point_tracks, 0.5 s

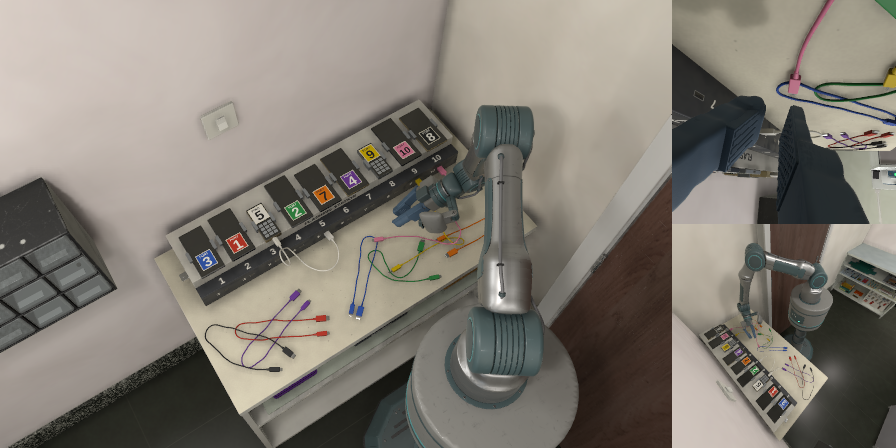R 174 -10 1741, -71 48 52, 7 78 -62, 16. Base. Camera 2403, -3 -48 -88
0: (431.5, 198.1, 1.679)
1: (396.7, 214.5, 1.752)
2: (398.4, 224.6, 1.730)
base: (0.000, 0.000, 0.000)

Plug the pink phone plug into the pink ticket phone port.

0: (431.6, 203.0, 1.713)
1: (392.3, 217.7, 1.763)
2: (395.5, 227.8, 1.742)
